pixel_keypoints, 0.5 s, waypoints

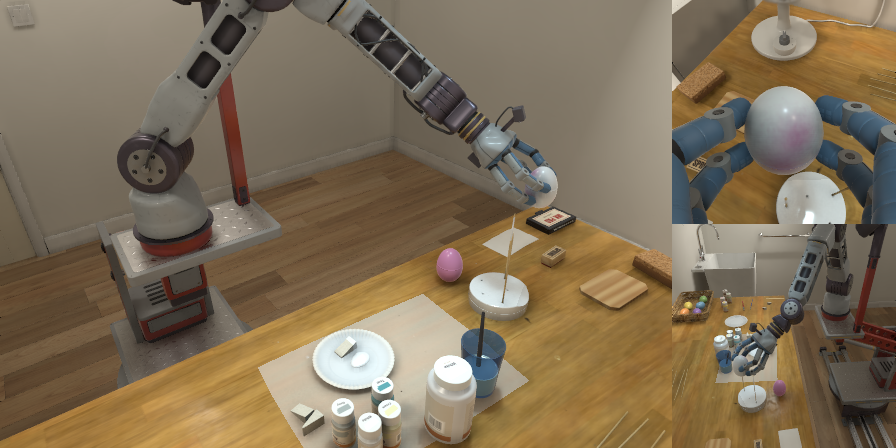R 384 -72 947, 73 68 -8, -50 46 -74, 42, tips 19 -29 146, 18 29 146, -18 30 146, -18 -30 146. Base. Camera 1460, -5 -86 -51

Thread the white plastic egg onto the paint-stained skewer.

R633385524682439519676455532t499516496i503477493m503474491r503525492 B500500500
